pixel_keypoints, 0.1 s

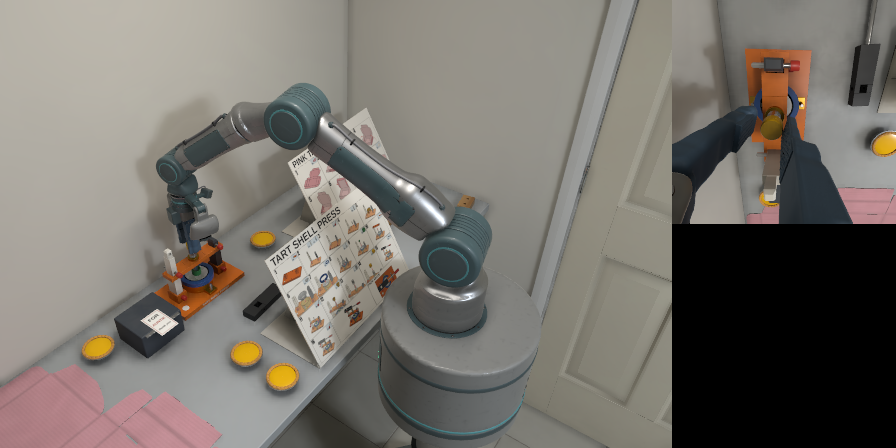R -370 60 1526, 0 80 60, 61 47 -63, 34. Base. Camera 1119, 0 -80 -60

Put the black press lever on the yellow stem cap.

R354468493355515496367535490
